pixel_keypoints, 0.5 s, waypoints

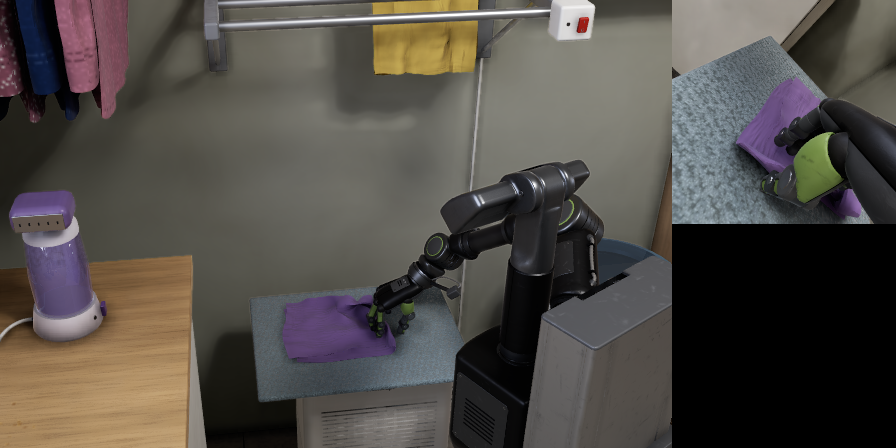R 116 229 1807, -5 87 50, -99 3 -16, 34, tips 16 24 114, 26 74 114, 7 76 114, -12 47 63, -26 44 58. Camera 1149, -1 -87 -50

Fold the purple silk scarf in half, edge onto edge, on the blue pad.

R558573485564643485537640488t500497500i500504500m500502500r500500500l500500500
